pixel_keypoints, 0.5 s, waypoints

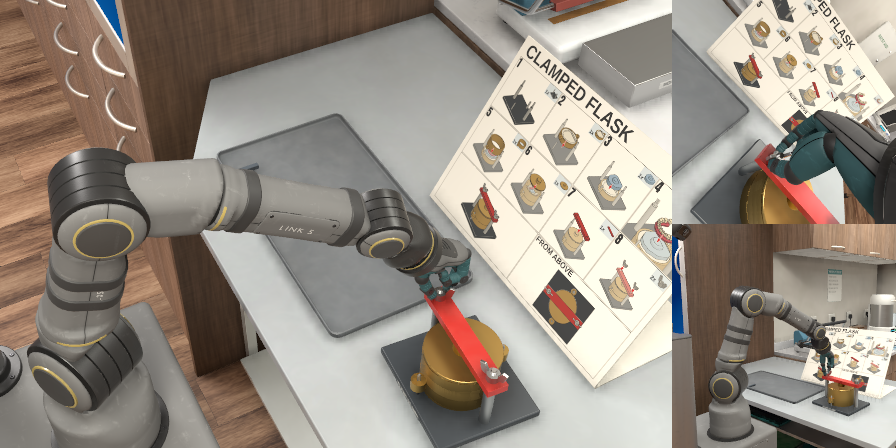R 136 86 1198, 0 70 72, 88 -34 33, 3, tips 13 28 103, 14 50 104, 5 37 59. Base. Camera 1038, 0 -70 -72

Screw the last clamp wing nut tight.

R611505497597600500610599495t500503499i500496500m500500496 B500500500
